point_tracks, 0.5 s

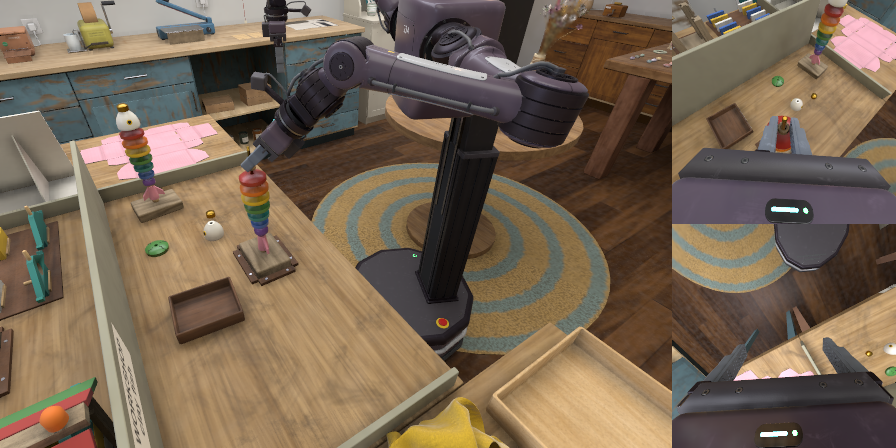R -174 -502 1161, -1 79 62, 12 61 -78, 110. L -170 -125 744, -69 46 55, 22 -60 77, 17. Camera 626, 0 -79 -61
0: (276.0, 18.7, 1.087)
1: (279.2, 56.5, 1.212)
2: (279.6, 68.0, 1.111)
10: (287.3, 124.2, 0.677)
11: (253.5, 156.5, 0.758)
12: (246.2, 165.1, 0.729)

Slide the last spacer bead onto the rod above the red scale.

0: (276.0, 18.8, 1.087)
1: (279.3, 56.5, 1.212)
2: (279.6, 68.1, 1.111)
10: (287.8, 128.6, 0.683)
11: (255.3, 158.8, 0.768)
12: (245.7, 170.3, 0.730)
